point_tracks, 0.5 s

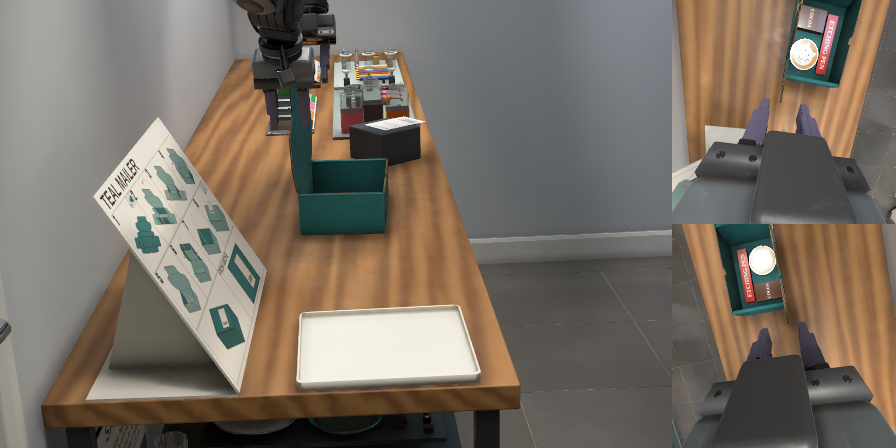R -48 -294 2075, 1 98 -18, -100 2 8, 40. L -76 -176 1730, 7 76 65, 100 -2 -8, 40. Base. Camera 607, -5 -95 -32
0: (310.5, 18.1, 2.097)
1: (325.7, 74.8, 2.072)
2: (295.7, 75.8, 2.077)
10: (281.5, 54.7, 1.652)
11: (307.0, 116.6, 1.727)
12: (271.0, 117.6, 1.732)
base: (0.000, 0.000, 0.000)

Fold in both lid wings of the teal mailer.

0: (307.6, 32.6, 2.093)
1: (324.2, 89.1, 2.069)
2: (294.2, 90.9, 2.074)
10: (280.9, 71.3, 1.674)
11: (307.6, 131.1, 1.749)
12: (272.1, 133.1, 1.755)
